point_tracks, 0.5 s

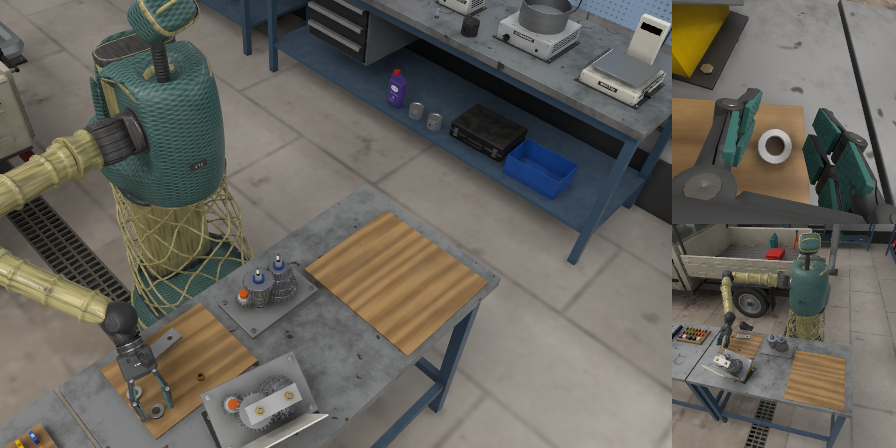R -441 444 1484, 34 94 11, -85 35 -39, 55. Base. Camera 1455, 5 -69 -72
0: (135.5, 360.4, 1.471)
1: (168.5, 398.2, 1.498)
2: (138.9, 412.5, 1.469)
base: (0.000, 0.000, 0.000)

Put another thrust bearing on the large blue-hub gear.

0: (136.6, 363.7, 1.483)
1: (169.3, 401.1, 1.511)
2: (139.9, 415.4, 1.482)
